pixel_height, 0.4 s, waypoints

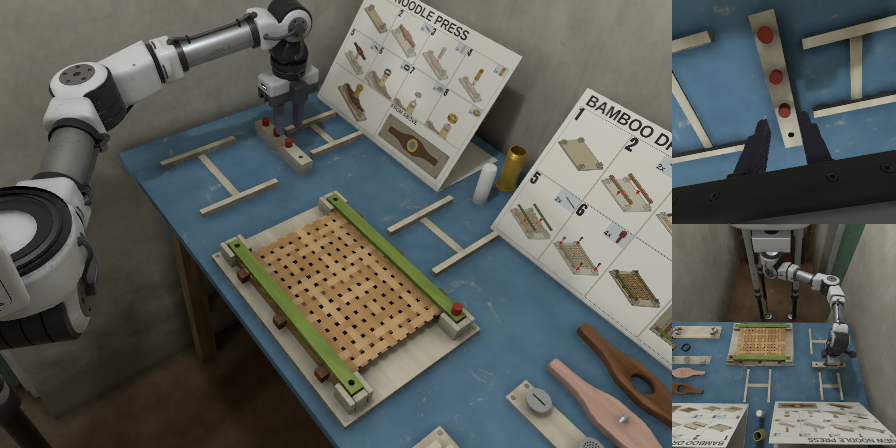R -54 655 931, 0 100 0, 79 0 61, 32. Base. Camera 739, 5 71 70, 100 -7 0

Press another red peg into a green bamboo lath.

R288139045 B500500500
